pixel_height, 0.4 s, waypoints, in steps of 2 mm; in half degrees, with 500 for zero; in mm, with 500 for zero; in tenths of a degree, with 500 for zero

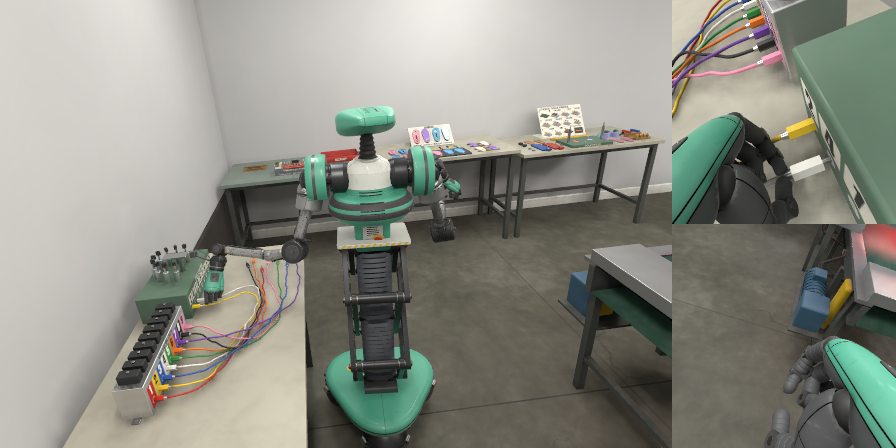R 498 734 1862, -9 94 32, 99 12 -8, 7, tips 18 31 106, 18 63 108, 6 43 74, -10 40 66, -22 39 60. L -619 923 1393, -34 94 6, -14 -11 98, 0, tips 17 -39 106, 19 -54 108, 7 -46 63, -11 -43 55, -22 -42 50. Base. Camera 1766, -4 40 91, 100 9 0

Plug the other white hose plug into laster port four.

R447197517500500500501t500500501i500500500m500500500r500500499l500500500 L202301423500501501501t505473478i507526477m500500500r500500499l500500500 B500500500
